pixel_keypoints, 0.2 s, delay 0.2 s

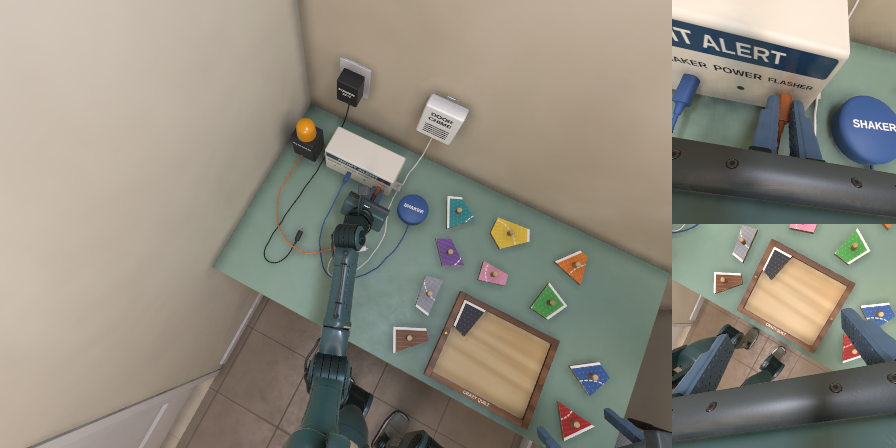R 403 337 644, -10 -19 98, 97 -22 6, 110. L 109 -84 1046, 38 -55 74, 88 45 -11, 12. Base. Camera 1044, -1 -24 -97

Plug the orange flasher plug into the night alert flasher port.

R802877499 L524489500546458499532447501 B500500500
